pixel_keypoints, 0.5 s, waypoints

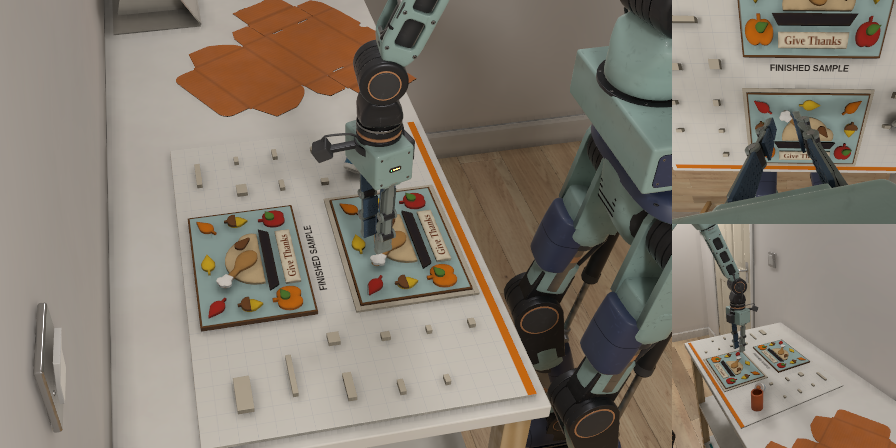R 61 12 1397, 1 75 66, -45 -58 68, 31. Base. Camera 1018, -1 -75 -66

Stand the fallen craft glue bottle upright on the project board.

R569334475585468460546404492 B500500500
